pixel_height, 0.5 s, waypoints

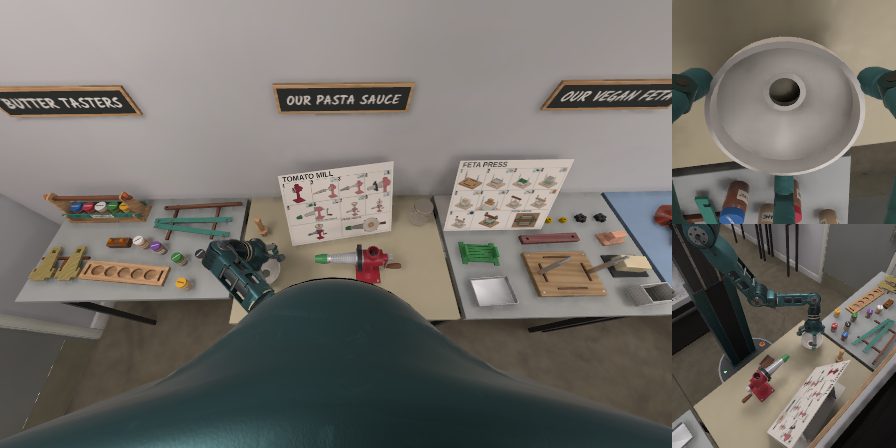R -257 825 307, -1 100 0, -62 -1 -78, 117, tips 0 -66 152, 58 34 152, -58 33 152. Base. Camera 901, 0 86 51, 100 0 0

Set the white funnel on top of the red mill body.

R260266084500500500481t500525501i460477494m540477494
